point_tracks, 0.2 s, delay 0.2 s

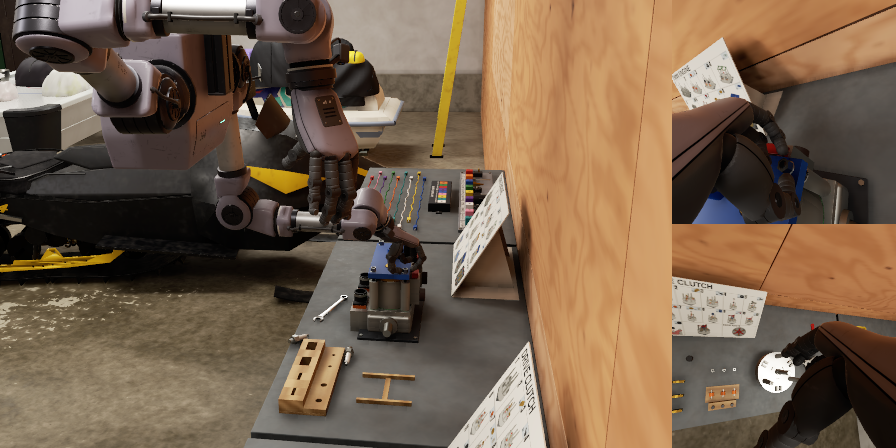R -29 -51 1050, -33 75 58, 62 63 -46, 96, tips 15 -12 123, 26 105 124, 5 106 125, -16 106 122, -40 102 103. L 178 125 1969, 2 94 33, -86 19 -47, 10, tips 15 -29 108, 22 -64 110, 5 -43 74, -11 -40 66, -27 -38 59. Base. Camera 1753, -2 -94 -33
0: (343.4, 113.0, 0.981)
1: (288.5, 160.4, 1.077)
2: (340.2, 212.0, 1.024)
3: (0.015, -0.012, 0.123)
4: (0.026, 0.105, 0.124)
5: (0.005, 0.106, 0.125)
6: (-0.016, 0.106, 0.122)
7: (-0.040, 0.102, 0.103)
10: (404.5, 227.6, 1.930)
11: (399.3, 272.8, 1.962)
12: (409.0, 270.3, 1.976)
13: (0.015, -0.029, 0.108)
14: (0.022, -0.064, 0.110)
15: (0.005, -0.043, 0.074)
16: (-0.011, -0.040, 0.066)
17: (-0.027, -0.038, 0.059)
base: (0.000, 0.000, 0.000)

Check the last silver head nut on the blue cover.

0: (343.4, 113.1, 0.981)
1: (288.5, 160.5, 1.077)
2: (340.2, 212.1, 1.024)
10: (402.4, 216.9, 1.921)
11: (397.9, 262.7, 1.952)
12: (406.8, 259.7, 1.969)
13: (0.015, -0.028, 0.108)
14: (0.023, -0.065, 0.110)
